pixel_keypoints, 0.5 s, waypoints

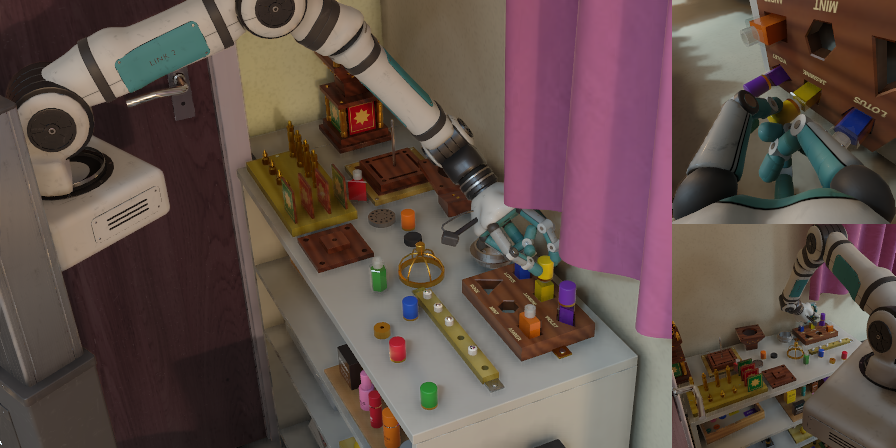R 329 66 1715, 58 80 -16, 58 -27 77, 20, tips 0 -16 146, -21 7 87, -9 -14 112, -12 18 148, -39 -13 146. Base. Camera 1115, -8 -83 -55

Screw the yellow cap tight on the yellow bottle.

R672462511696561506708557497t500514492i501499506m498498493r510482489l500500500
